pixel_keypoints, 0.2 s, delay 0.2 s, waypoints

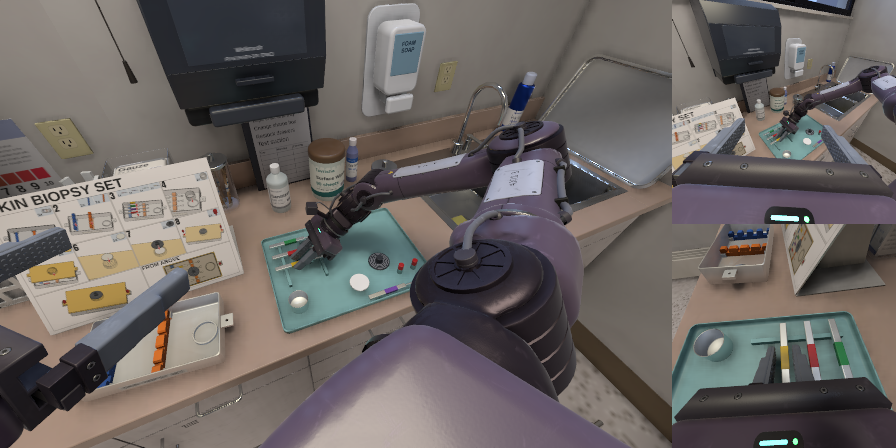R -99 95 742, -69 66 29, -36 -66 66, 23. L -180 32 226, 29 -44 85, 95 26 -19, 110. Base. Head -53 45. Camera 625, 0 -70 -71

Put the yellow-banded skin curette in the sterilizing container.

R493508500463557510460549490 L085794498342597499210526498 B500499500
